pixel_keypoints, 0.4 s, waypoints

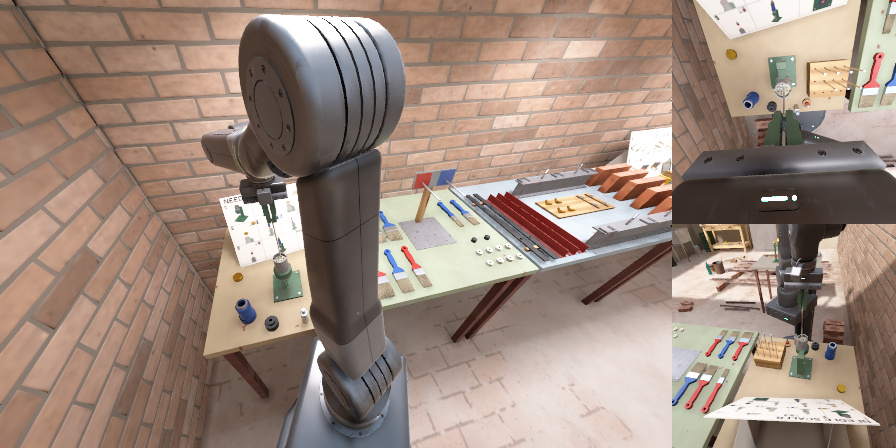R -185 -18 642, 0 76 66, 97 -16 19, 5. Base. Camera 768, 0 -75 -66

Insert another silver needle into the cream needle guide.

R433478601438523591443522588 B500500500
